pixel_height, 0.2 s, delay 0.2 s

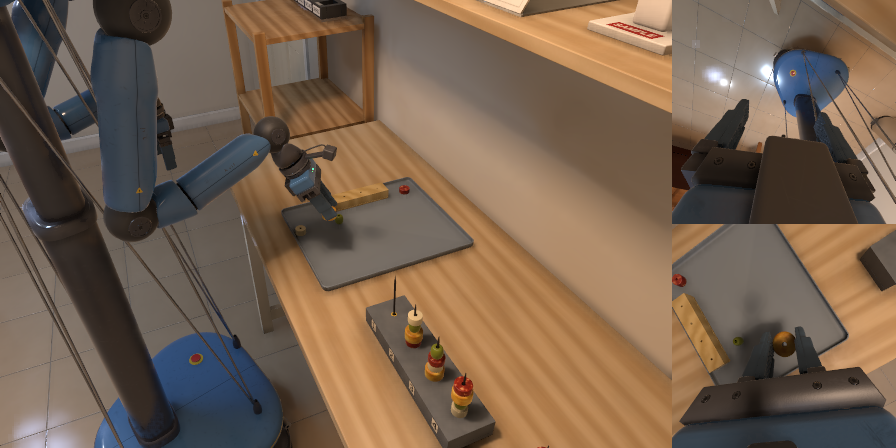R -42 677 964, 50 87 1, -1 1 -100, 31. L -507 684 1246, 0 100 0, 60 0 -80, 94. Base. Camera 816, -2 60 80, 100 4 0

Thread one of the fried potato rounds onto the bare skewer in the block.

R342223177499555500499 L163157132
